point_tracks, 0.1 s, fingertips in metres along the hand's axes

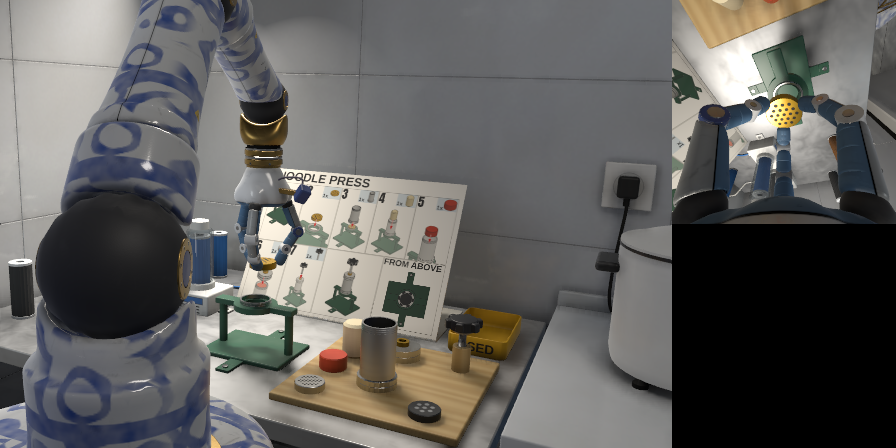R -118 55 1051, -3 98 19, -95 3 -30, 37, tips 0 -27 146, 23 13 146, -23 13 146. Base. Camera 1202, 4 -98 -19
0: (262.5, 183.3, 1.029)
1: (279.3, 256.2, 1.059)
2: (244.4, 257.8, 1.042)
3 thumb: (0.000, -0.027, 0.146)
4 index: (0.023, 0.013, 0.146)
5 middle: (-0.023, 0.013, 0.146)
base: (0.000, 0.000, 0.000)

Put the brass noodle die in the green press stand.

0: (257.9, 189.3, 1.033)
1: (269.9, 261.6, 1.064)
2: (244.5, 263.1, 1.049)
3 thumb: (0.000, -0.020, 0.143)
4 index: (0.014, 0.007, 0.142)
5 middle: (-0.015, 0.009, 0.143)
